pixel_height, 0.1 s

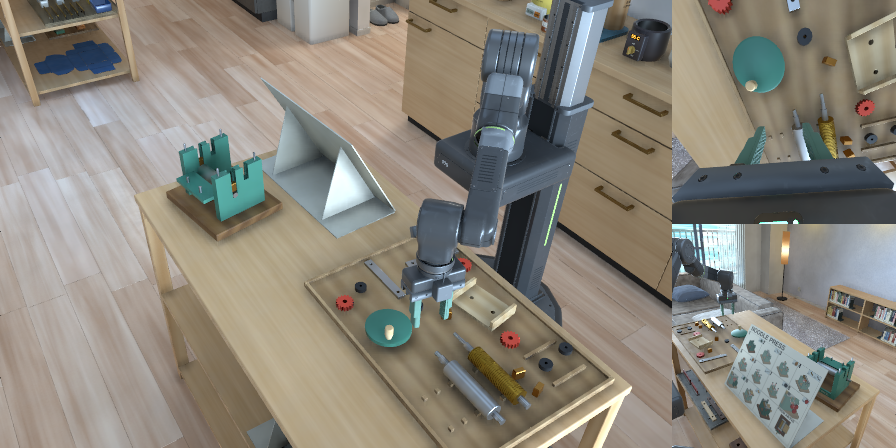R 183 935 877, 1 100 -5, 93 1 36, 52. Base. Camera 1073, 0 63 78, 100 0 0

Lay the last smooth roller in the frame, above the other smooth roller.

R452336129503489501500 B500500500
